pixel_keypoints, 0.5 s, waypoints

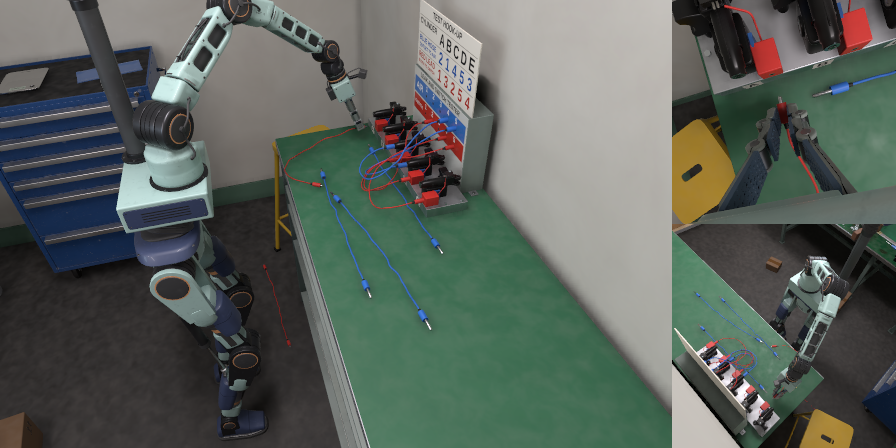R 77 -347 1727, 39 67 63, 21 60 -77, 12. Base. Camera 1772, -6 -77 -64

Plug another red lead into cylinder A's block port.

R513307506525347504526352509 B500500500
